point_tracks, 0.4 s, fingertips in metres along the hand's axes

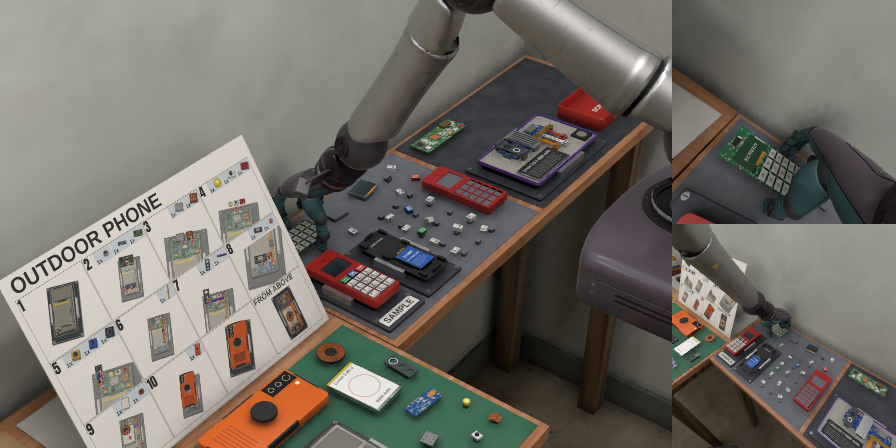R -54 16 1800, 2 81 58, -75 -37 54, 70, tips 15 5 125, 24 89 126, 6 91 126, -10 40 66, -21 39 60. Base. Camera 1071, -2 -81 -58
0: (298.4, 170.2, 1.730)
1: (322.2, 243.6, 1.775)
2: (280.8, 222.5, 1.824)
3 thumb: (0.015, 0.005, 0.125)
4 index: (0.024, 0.089, 0.126)
5 middle: (0.006, 0.091, 0.126)
6 ring: (-0.010, 0.040, 0.066)
7 little: (-0.021, 0.039, 0.060)
base: (0.000, 0.000, 0.000)

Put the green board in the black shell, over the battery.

0: (298.3, 170.7, 1.730)
1: (320.1, 243.1, 1.778)
2: (283.1, 224.1, 1.822)
3 thumb: (0.015, 0.013, 0.125)
4 index: (0.024, 0.086, 0.126)
5 middle: (0.006, 0.085, 0.125)
6 ring: (-0.010, 0.040, 0.064)
7 little: (-0.021, 0.039, 0.058)
